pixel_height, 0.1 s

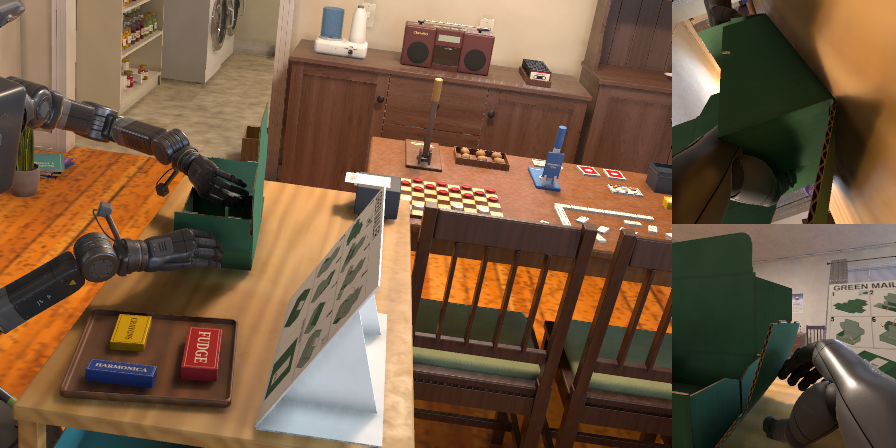R -181 723 1535, 47 55 69, 81 -58 -9, 46, tips 15 16 125, 21 77 125, 4 78 125, -12 78 122, -27 80 110. L -137 722 1837, 93 37 2, -3 4 100, 0, tips 16 -41 124, 20 -53 126, 4 -54 125, -13 -48 122, -28 -50 110. Base. Camera 779, 5 38 92, 99 -12 0

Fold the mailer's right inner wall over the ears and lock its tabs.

R204245065490490489501t500500500i500500500m500500500r500500500l500500500 L238205046500500499500t502478490i500516493m501508496r500500500l500500500 B500500500
